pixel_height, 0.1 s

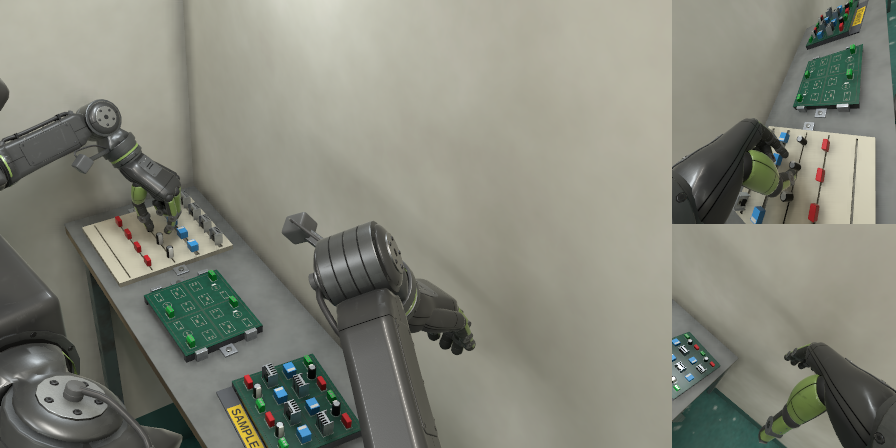R 111 631 616, 0 100 0, 74 0 68, 96, tips 15 -12 123, 21 106 124, 4 106 125, -13 107 122, -28 104 102. L -279 890 1182, 0 100 -1, -98 0 22, 9, tips 15 -30 124, 15 -64 126, 6 -43 74, -10 -40 66, -22 -39 60. Base. Camera 940, 3 59 81, 100 -6 0

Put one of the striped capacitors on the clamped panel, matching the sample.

R402357309 L158225050500500500499t501500500i500500500m500500500r500500500l500500500 B500500500
